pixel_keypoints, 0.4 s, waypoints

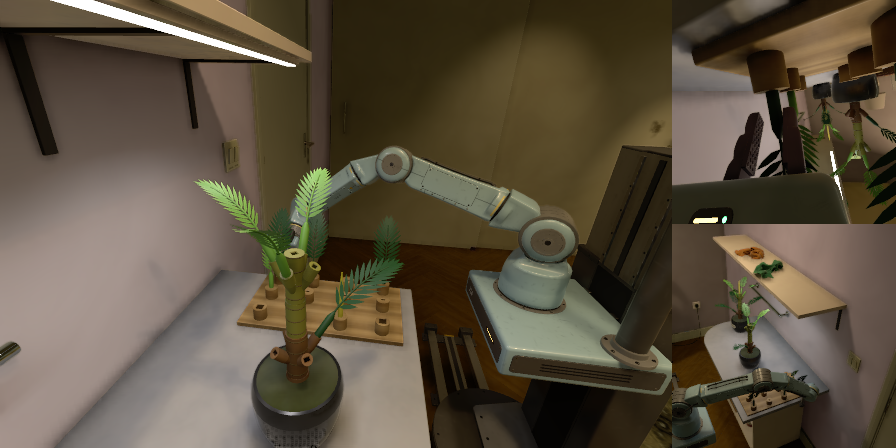R -157 114 915, -27 81 -52, 95 13 -28, 23. Base. Camera 1313, 3 -92 -38

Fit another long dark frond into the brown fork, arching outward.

R459507500443556497448558503 B500501500
